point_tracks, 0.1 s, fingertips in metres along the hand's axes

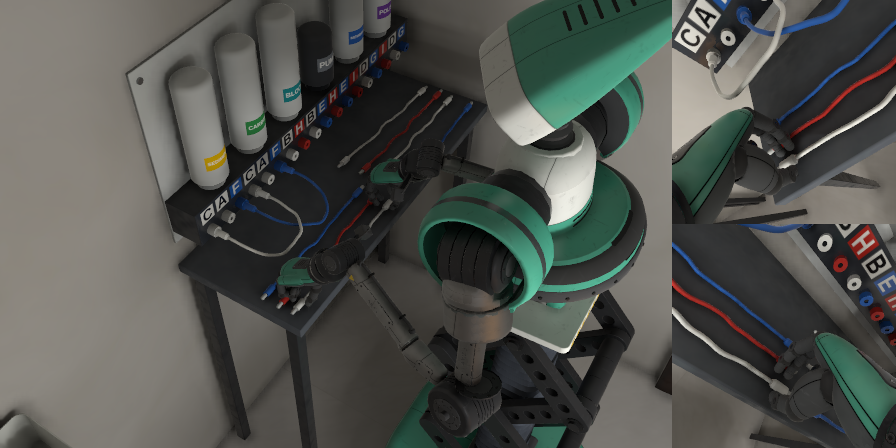R 115 -51 1709, 8 60 79, -83 -41 39, 23, tips 15 28 124, 24 66 125, 6 66 125, -10 40 66, -22 39 60. L -71 152 1530, -4 73 68, 83 40 -39, 18, tips 15 -30 125, 24 -64 125, 6 -63 126, -10 -40 66, -21 -39 59. Base. Camera 1241, -3 -68 -73
0: (383.3, 166.7, 1.614)
1: (392.6, 204.8, 1.701)
2: (376.6, 197.3, 1.718)
3 thumb: (0.015, 0.028, 0.124)
4 index: (0.024, 0.066, 0.125)
5 middle: (0.006, 0.066, 0.125)
6 ring: (-0.010, 0.040, 0.066)
7 little: (-0.022, 0.039, 0.060)
10: (301.1, 255.3, 1.448)
11: (308.4, 300.2, 1.522)
12: (293.5, 292.1, 1.537)
13 thumb: (0.015, -0.030, 0.125)
14 index: (0.024, -0.064, 0.125)
15 middle: (0.006, -0.063, 0.126)
16 ring: (-0.010, -0.040, 0.066)
17 little: (-0.021, -0.039, 0.059)
base: (0.000, 0.000, 0.000)

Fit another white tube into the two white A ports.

0: (383.3, 169.5, 1.620)
1: (392.5, 207.3, 1.707)
2: (376.6, 199.8, 1.724)
3 thumb: (0.015, 0.027, 0.124)
7 little: (-0.022, 0.039, 0.059)
10: (301.4, 257.8, 1.454)
11: (308.5, 302.3, 1.528)
12: (293.8, 294.2, 1.542)
13 thumb: (0.015, -0.031, 0.125)
16 ring: (-0.010, -0.041, 0.066)
17 little: (-0.021, -0.039, 0.060)
